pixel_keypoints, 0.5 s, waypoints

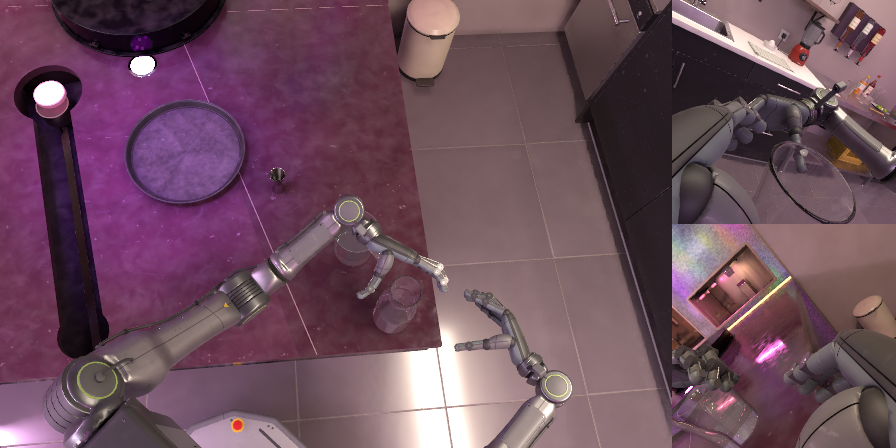R 316 236 1364, -94 -15 30, 26 -88 39, 114, tips 18 -13 147, 25 124 148, 5 125 149, -15 125 145, -33 123 122. L 159 176 1317, 6 100 4, -100 7 -7, 114, tips 18 44 125, 25 -154 125, 5 -154 126, -15 -155 122, -36 -148 100. Camera 1479, 5 -38 -92

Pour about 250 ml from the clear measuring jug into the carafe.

R678657500623682500632604500t500500500 L563479481536559486593554486t500492508i500507507m500508507r500509508l502506506
